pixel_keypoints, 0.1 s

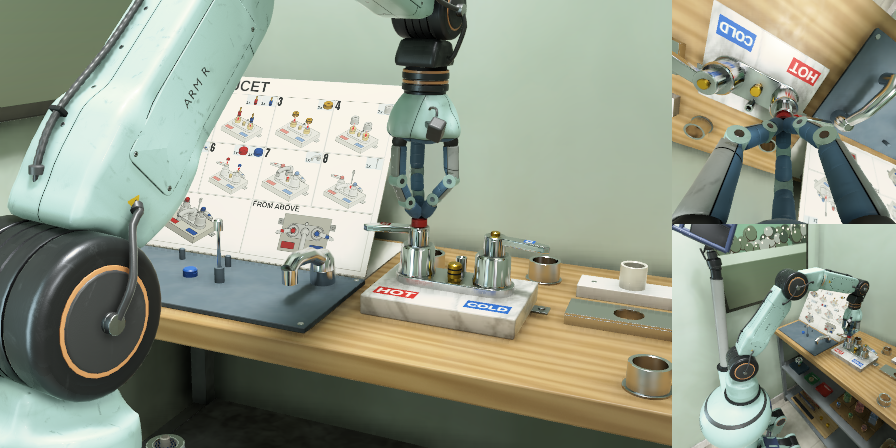R 110 -24 1094, -2 97 26, -90 -13 42, 0, tips 0 -8 147, 6 2 147, -6 3 147. Base. Camera 387, 1 -96 -26

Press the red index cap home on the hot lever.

R586356504591492503574488504t500505498i493497497m507497497 B500500500
